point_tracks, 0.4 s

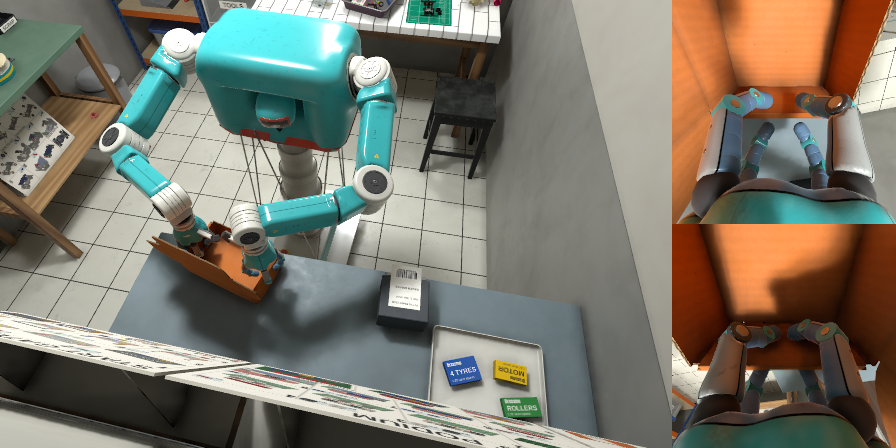R -380 64 1075, 2 54 84, -95 28 -16, 11, tips 0 -13 121, 14 0 120, 0 12 118, -12 0 119. L -181 118 989, 3 54 84, -32 -79 52, 36, tips 0 25 123, 25 0 123, 0 -25 123, -25 0 123. Base. Camera 1747, -2 -54 -84
0: (184.5, 222.5, 0.974)
1: (204.9, 244.2, 1.077)
2: (193.6, 247.5, 1.072)
3: (0.000, -0.013, 0.121)
4: (0.014, 0.000, 0.120)
5: (0.000, 0.012, 0.118)
6: (-0.012, 0.000, 0.119)
10: (255.1, 245.8, 0.888)
11: (262.3, 259.8, 1.003)
12: (267.1, 278.3, 0.974)
13: (0.000, 0.025, 0.123)
14: (0.025, 0.000, 0.123)
15: (0.000, -0.025, 0.123)
16: (-0.025, 0.000, 0.123)
base: (0.000, 0.000, 0.000)

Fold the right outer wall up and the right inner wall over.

0: (184.4, 222.6, 0.974)
1: (202.8, 244.8, 1.076)
2: (195.7, 246.9, 1.073)
3: (-0.001, 0.002, 0.112)
4: (-0.006, 0.002, 0.108)
5: (-0.003, -0.013, 0.097)
6: (0.014, 0.002, 0.097)
10: (256.3, 230.9, 0.870)
11: (263.0, 246.8, 0.985)
12: (268.2, 265.3, 0.956)
14: (0.024, 0.000, 0.123)
